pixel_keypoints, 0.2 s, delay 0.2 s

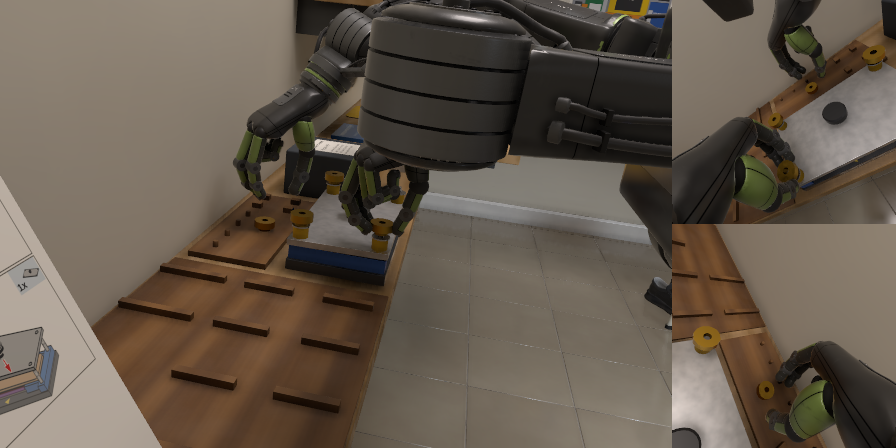R -80 -50 842, -9 93 35, -91 7 -41, 35, tips 15 22 124, 23 72 126, 7 72 126, -10 40 66, -21 39 59. L 54 -2 725, -9 93 36, 99 13 -9, 20, tips 14 -29 124, 24 -63 125, 6 -65 125, -11 -42 56, -22 -42 51. Base. Camera 327, 10 -93 -35

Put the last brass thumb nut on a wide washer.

R435329491450462490407462494t500500500m500500500r500500500l500500500 L559343500556498501535493499t501488497i499507498m500505498r500500500l501500501 B500500500
